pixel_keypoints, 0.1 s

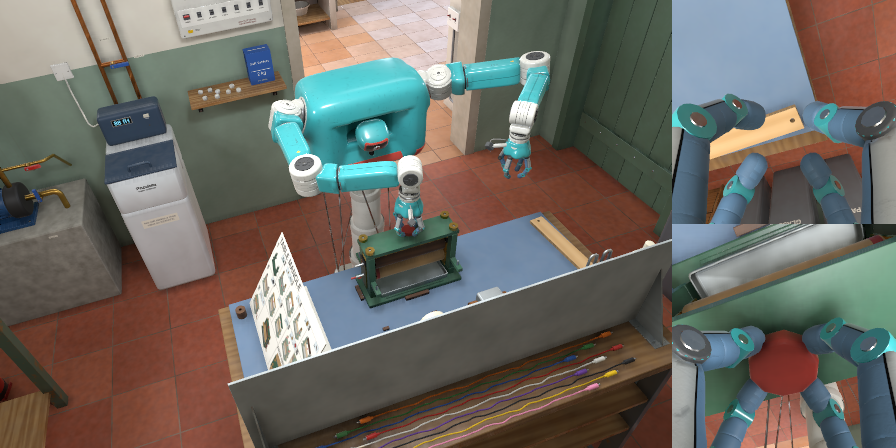R 217 15 1522, 7 73 68, -69 -46 57, 34, tips 0 -24 122, 24 0 123, 0 24 123, -24 0 122. L 572 -169 1642, 9 73 67, -70 -44 57, 35, tips 0 24 123, 24 0 123, 0 -25 123, -24 0 123. Base. Camera 1292, -8 -73 -67

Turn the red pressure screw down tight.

R572461501576511503566502498t500501500i498500499m500498499r502500499 L680374500666415502683427498t500499500i500500500m500500500r500500500
